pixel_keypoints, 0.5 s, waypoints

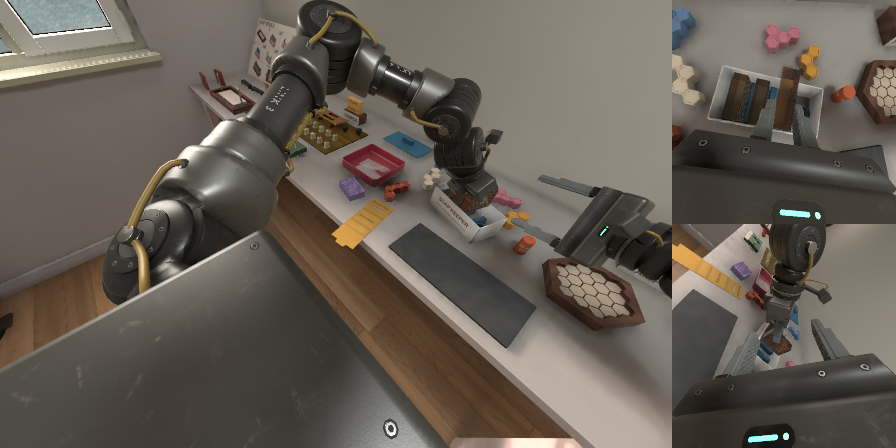R 356 -39 433, -39 -48 79, 31 -87 -38, 73. L 357 -74 612, 59 33 73, 37 70 -61, 24. Base. Camera 521, 0 -66 -75

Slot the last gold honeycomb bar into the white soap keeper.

R783518500 L621444564636481558626468549 B500500500
